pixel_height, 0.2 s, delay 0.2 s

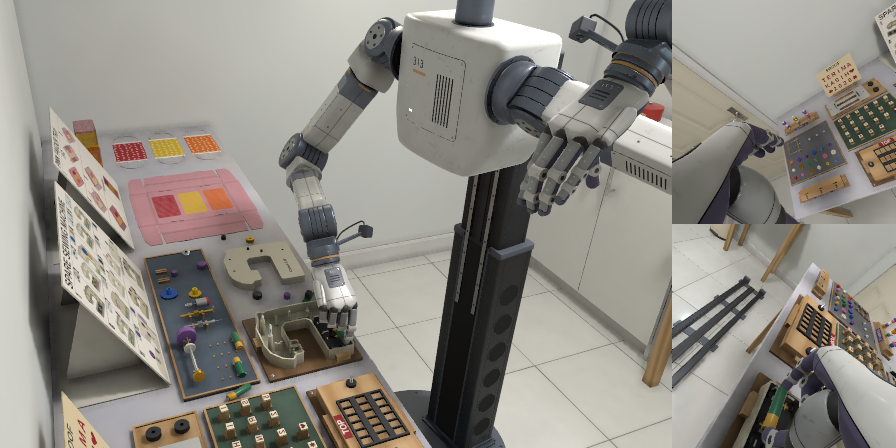R 43 807 1035, 0 100 -1, 39 -1 -92, 29, tips 15 16 124, 15 75 125, 6 45 63, -10 43 56, -22 42 50. L 291 324 707, 0 100 0, 85 0 53, 96, tips 15 12 123, 21 -106 124, 4 -106 125, -13 -107 122, -28 -104 102. Base. Camera 859, 2 48 88, 100 -4 0

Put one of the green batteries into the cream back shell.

R340330048500500500486t500501500i500499500m500500500r500499500l500500500 L561188535 B500500500
